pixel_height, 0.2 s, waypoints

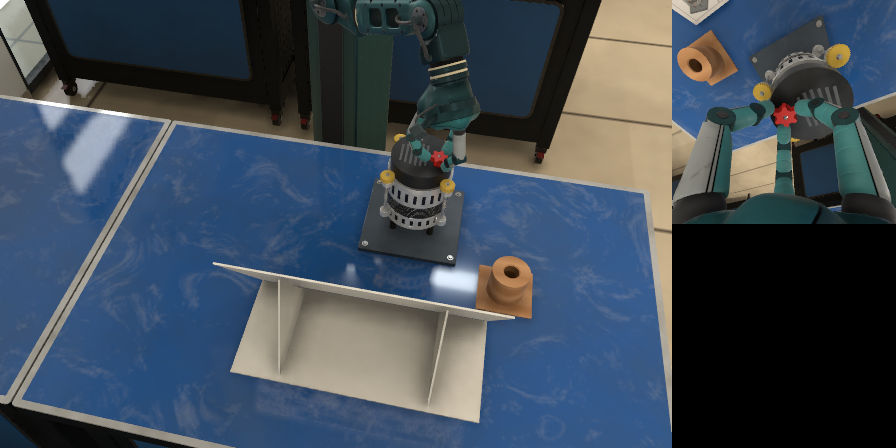R 173 768 770, 0 100 -1, -37 1 93, 28, tips 0 -22 152, 20 12 152, -18 11 152. Base. Camera 981, -1 78 63, 100 1 0

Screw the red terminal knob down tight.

R439155212501520500481t500508497i490495496m509495495 B500500500
